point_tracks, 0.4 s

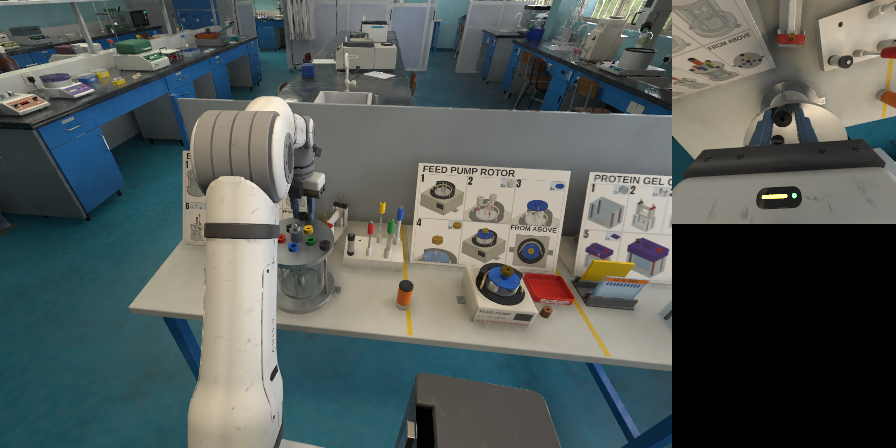R -86 -25 831, 0 80 60, 95 18 -24, 31. Base. Head -80 37. Camera 1458, 0 -80 -60
0: (299.5, 173.2, 0.758)
1: (293.8, 211.9, 0.837)
2: (311.6, 215.3, 0.824)
base: (0.000, 0.000, 0.000)
head: (-1.397, 0.649)

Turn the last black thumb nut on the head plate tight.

0: (299.4, 173.2, 0.758)
1: (296.6, 212.4, 0.835)
2: (308.4, 214.7, 0.826)
